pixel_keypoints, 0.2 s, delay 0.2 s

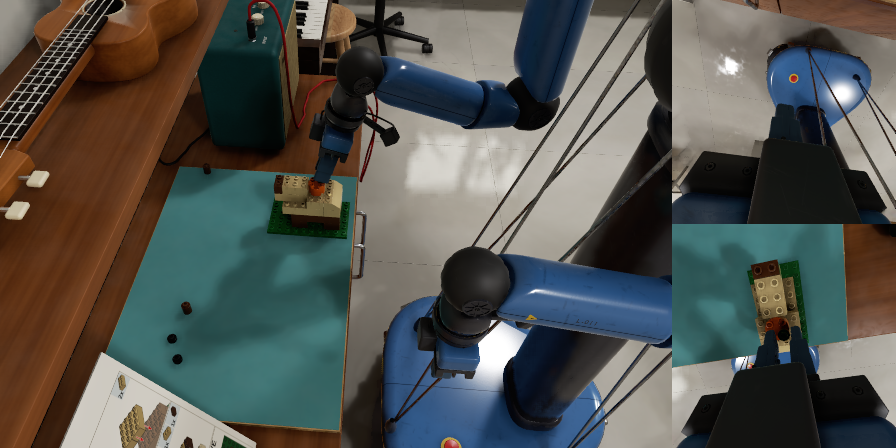R -24 -99 975, -27 62 74, 8 -75 66, 18. L 153 209 753, -1 65 76, 8 -75 65, 0. Base. Camera 1510, 1 -65 -76

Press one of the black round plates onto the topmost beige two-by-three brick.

R526341499509426500510405500 L554644519546690522546723511 B500500500
